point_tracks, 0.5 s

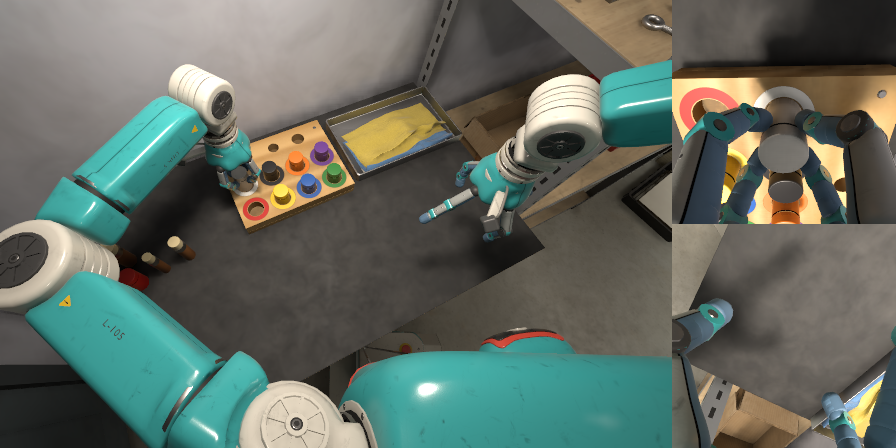R 235 -27 537, -4 40 92, -28 -88 37, 92, tips 0 -53 123, 96 0 108, 0 52 123, -96 0 109. L -199 -101 656, -3 40 92, -94 -31 11, 27, tips 0 20 124, 20 0 124, 0 -20 124, -20 0 123. Base. Camera 642, 4 -40 -91
0: (512.6, 167.7, 0.427)
1: (488.7, 236.9, 0.516)
2: (459.3, 179.7, 0.558)
3: (0.000, -0.053, 0.123)
4: (0.096, 0.000, 0.108)
5: (0.000, 0.052, 0.123)
6: (-0.096, 0.000, 0.109)
10: (221.5, 136.7, 0.546)
11: (228.8, 170.9, 0.659)
12: (249.3, 177.5, 0.653)
13: (0.000, 0.020, 0.124)
14: (0.020, 0.000, 0.124)
15: (0.000, -0.020, 0.124)
16: (-0.020, 0.000, 0.123)
base: (0.000, 0.000, 0.000)

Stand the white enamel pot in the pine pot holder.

0: (512.6, 167.6, 0.427)
1: (488.8, 237.0, 0.516)
2: (459.3, 179.6, 0.558)
4: (0.096, 0.000, 0.109)
5: (0.000, 0.053, 0.123)
6: (-0.097, 0.000, 0.108)
10: (223.4, 139.8, 0.554)
11: (233.6, 174.1, 0.666)
12: (247.4, 178.6, 0.662)
13: (0.000, 0.011, 0.120)
14: (0.009, 0.001, 0.119)
15: (0.001, -0.009, 0.119)
16: (-0.012, 0.001, 0.120)
